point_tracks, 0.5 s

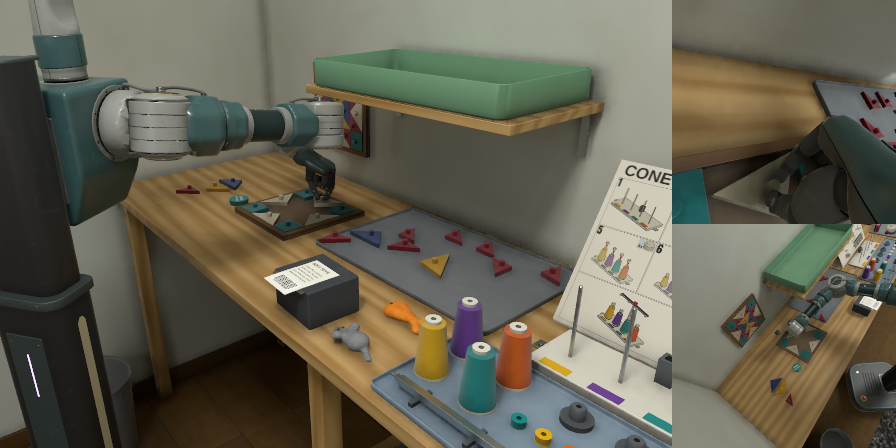R -37 -76 1534, 3 92 39, 99 2 -13, 1, tips 16 34 124, 16 57 125, 6 44 67, -10 42 59, -22 40 54. Base. Camera 558, -3 -92 -39
0: (319.3, 151.3, 1.486)
1: (317.2, 194.5, 1.535)
2: (325.1, 194.6, 1.532)
3: (0.016, 0.034, 0.124)
4: (0.016, 0.057, 0.125)
5: (0.006, 0.044, 0.067)
6: (-0.010, 0.042, 0.059)
7: (-0.022, 0.040, 0.054)
base: (0.000, 0.000, 0.000)

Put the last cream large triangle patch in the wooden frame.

0: (322.9, 151.4, 1.501)
1: (321.2, 194.0, 1.551)
2: (328.1, 194.6, 1.545)
3: (0.016, 0.039, 0.123)
4: (0.017, 0.053, 0.124)
7: (-0.021, 0.041, 0.053)
